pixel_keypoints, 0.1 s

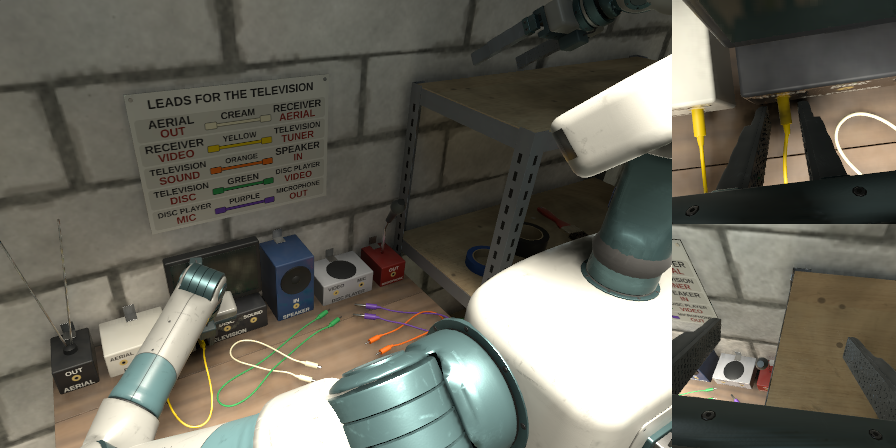R 326 -325 925, -53 16 83, 82 -14 55, 128. L -298 260 1041, -23 57 79, 88 -22 42, 29. Base. Camera 817, 3 -85 -52

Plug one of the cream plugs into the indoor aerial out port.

R719206501 L366637497376665497354676497
